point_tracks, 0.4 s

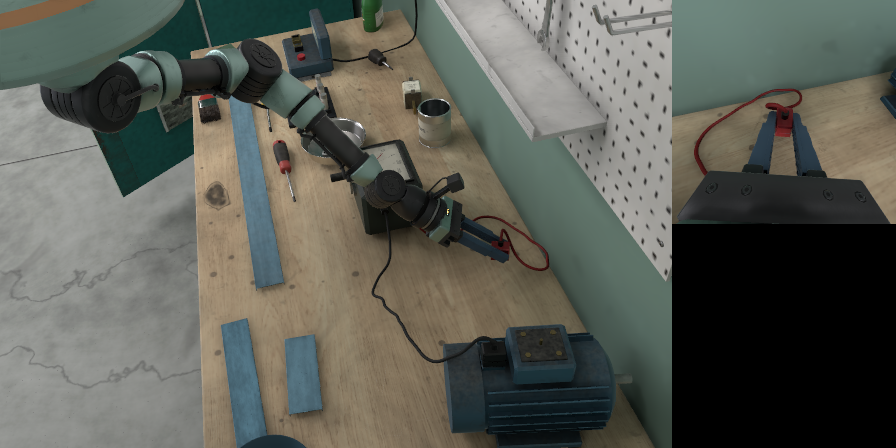R 298 47 1179, 88 44 19, -20 70 -69, 21. Camera 924, -12 -71 -69
0: (443.9, 219.7, 1.156)
1: (500.4, 240.8, 1.193)
2: (499.7, 257.4, 1.165)

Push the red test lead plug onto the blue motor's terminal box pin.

0: (439.7, 210.8, 1.076)
1: (500.4, 240.0, 1.103)
2: (499.5, 248.7, 1.089)
